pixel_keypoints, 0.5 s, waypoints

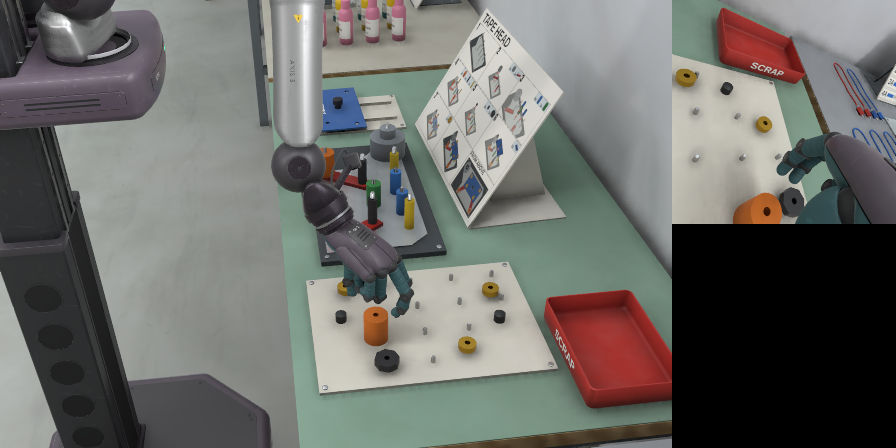R 59 110 1173, 3 82 58, 85 28 -44, 64, tips 15 7 124, 24 86 125, 6 86 126, -10 40 66, -21 39 60. Base. Camera 845, -3 -82 -57

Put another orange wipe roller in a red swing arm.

R538520503513602503564630501t500500500i500500500m500501500r500500500l500500500 B500500500
